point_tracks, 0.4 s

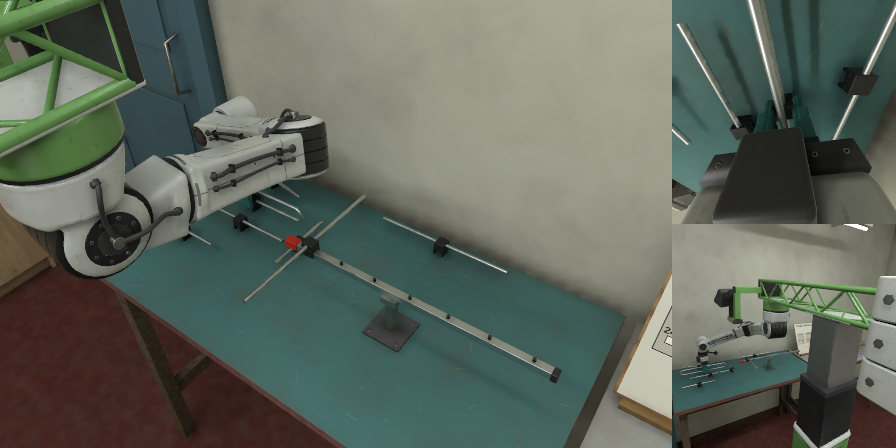R -201 -61 1356, 5 76 65, 60 -55 58, 26. Base. Camera 1656, -5 -76 -65
0: (243.7, 156.3, 1.278)
1: (245.1, 202.7, 1.342)
2: (258.1, 192.8, 1.369)
base: (0.000, 0.000, 0.000)

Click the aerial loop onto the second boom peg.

0: (242.8, 149.3, 1.261)
1: (247.9, 193.8, 1.334)
2: (253.9, 189.5, 1.345)
